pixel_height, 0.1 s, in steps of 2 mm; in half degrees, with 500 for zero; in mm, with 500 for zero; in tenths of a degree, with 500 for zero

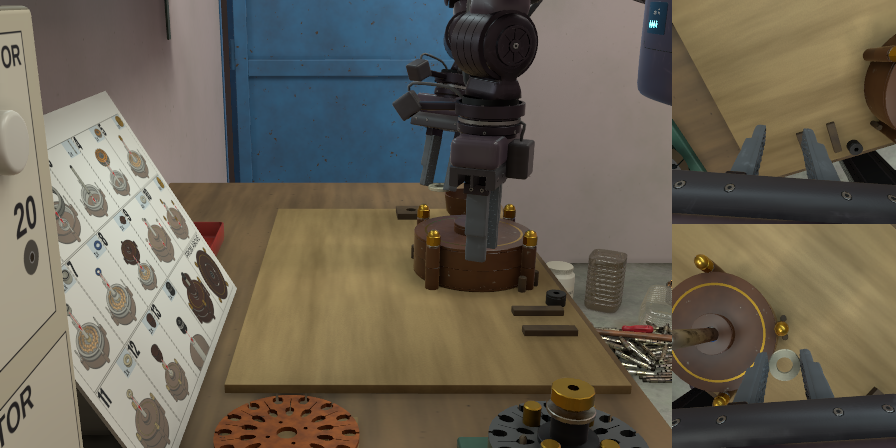R 150 255 1043, -19 97 -18, -70 0 72, 33. L 156 252 746, 0 100 0, 43 0 90, 38. Base. Camera 1214, 0 29 96, 100 0 0

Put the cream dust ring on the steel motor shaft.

R448160497500500500492 L481242481 B500500500
